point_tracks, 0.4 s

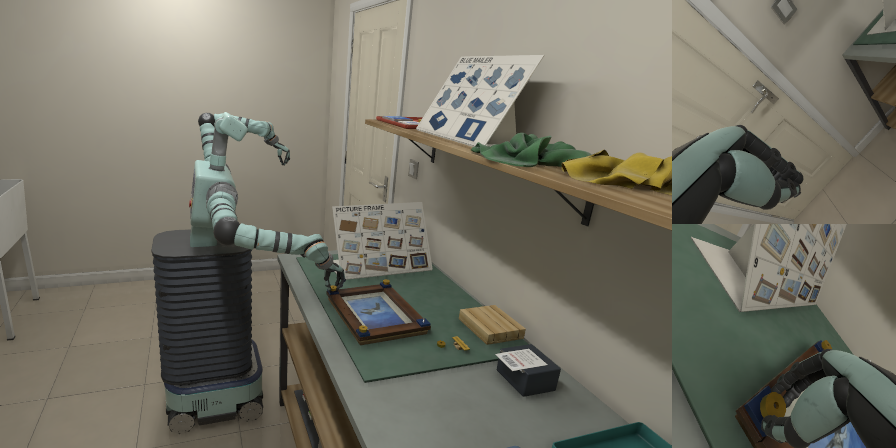R -10 227 1607, -6 94 32, 83 -13 54, 18, tips 12 24 104, 20 56 105, 5 55 104. L -278 -322 2360, -5 94 33, -96 5 -27, 0, tips 12 -36 104, 20 -41 105, 6 -43 105. Base. Camera 1635, 5 -94 -33
0: (334.3, 255.4, 1.569)
1: (327.8, 287.1, 1.597)
2: (336.6, 284.9, 1.618)
3: (0.012, 0.024, 0.104)
4: (0.020, 0.056, 0.105)
5: (0.005, 0.055, 0.104)
10: (282.7, 139.5, 2.321)
11: (280.7, 162.3, 2.358)
12: (284.4, 162.2, 2.363)
13: (0.012, -0.036, 0.104)
14: (0.020, -0.041, 0.105)
15: (0.006, -0.043, 0.105)
base: (0.000, 0.000, 0.000)

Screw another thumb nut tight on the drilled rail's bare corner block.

0: (333.7, 255.1, 1.571)
1: (328.8, 285.3, 1.611)
2: (335.2, 286.1, 1.608)
3: (0.014, 0.031, 0.102)
4: (0.019, 0.050, 0.104)
5: (0.005, 0.052, 0.103)
10: (282.8, 139.4, 2.321)
11: (280.7, 162.2, 2.358)
12: (284.5, 162.2, 2.363)
13: (0.012, -0.039, 0.103)
14: (0.019, -0.040, 0.105)
15: (0.006, -0.041, 0.104)
